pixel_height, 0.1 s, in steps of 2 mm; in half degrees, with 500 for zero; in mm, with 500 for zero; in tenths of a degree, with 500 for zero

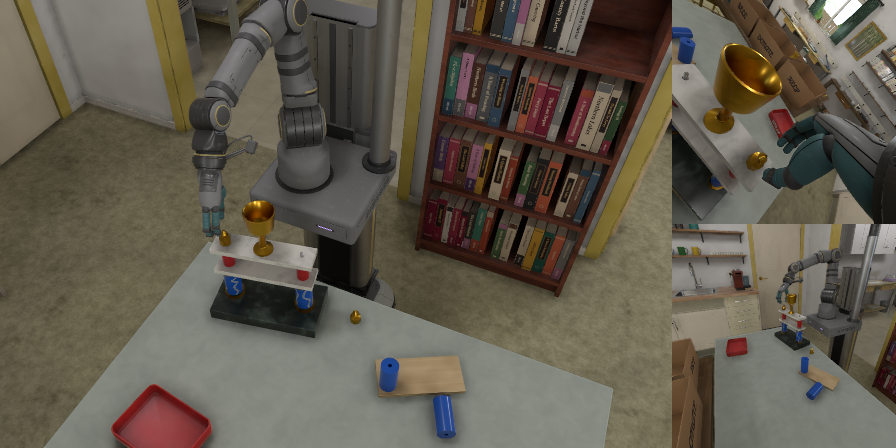R -236 902 853, 0 100 0, -9 0 -100, 33, tips 13 16 105, 18 62 105, 4 62 105. Base. Camera 1954, 0 73 69, 100 0 0

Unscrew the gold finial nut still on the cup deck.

R221227520500508500500t500500500i500500500m500499500
